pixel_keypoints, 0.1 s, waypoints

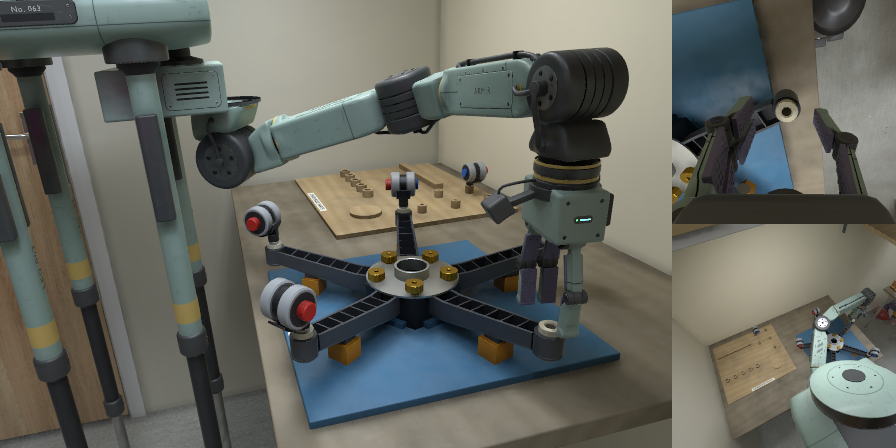R 248 94 569, 6 94 35, 7 34 -94, 63. Base. Camera 419, -6 -94 -35

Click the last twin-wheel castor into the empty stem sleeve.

R714427565691548557721592565 B500500500
